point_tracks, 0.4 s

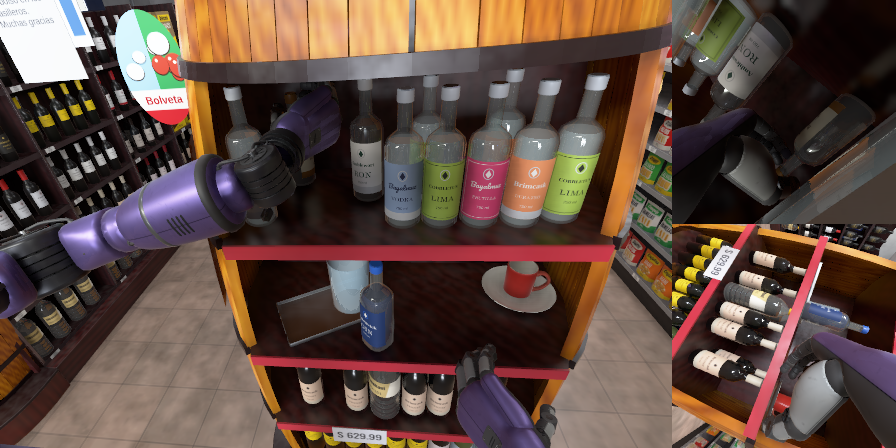R 390 371 757, 69 -8 72, -69 -35 63, 106, tips 26 16 218, 37 148 220, 7 147 219, -22 149 213, -48 152 191. L -107 -292 861, -41 -62 67, -91 28 -30, 43, tips 26 -47 218, 36 -116 219, 7 -116 219, -22 -118 213, -48 -121 192. Camera 779, -8 -84 -54
0: (492.2, 418.2, 0.671)
1: (542.8, 411.2, 0.718)
2: (484.4, 373.7, 0.797)
3: (0.026, 0.016, 0.218)
4: (0.037, 0.148, 0.220)
5: (0.007, 0.147, 0.219)
6: (-0.022, 0.149, 0.213)
7: (-0.048, 0.152, 0.191)
10: (309.6, 127.4, 0.781)
11: (280.3, 108.7, 0.851)
12: (304.0, 104.1, 0.870)
13: (0.026, -0.047, 0.218)
14: (0.036, -0.116, 0.219)
15: (0.007, -0.116, 0.219)
16: (-0.022, -0.118, 0.213)
17: (-0.048, -0.121, 0.192)

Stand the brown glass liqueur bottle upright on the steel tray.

0: (492.1, 418.2, 0.672)
1: (542.7, 411.3, 0.718)
2: (484.4, 373.8, 0.797)
5: (0.007, 0.148, 0.219)
6: (-0.022, 0.148, 0.213)
10: (310.4, 128.0, 0.781)
11: (285.7, 108.5, 0.855)
12: (299.5, 105.7, 0.866)
13: (0.026, -0.061, 0.218)
14: (0.036, -0.104, 0.219)
15: (0.007, -0.104, 0.219)
16: (-0.022, -0.105, 0.213)
17: (-0.048, -0.108, 0.191)
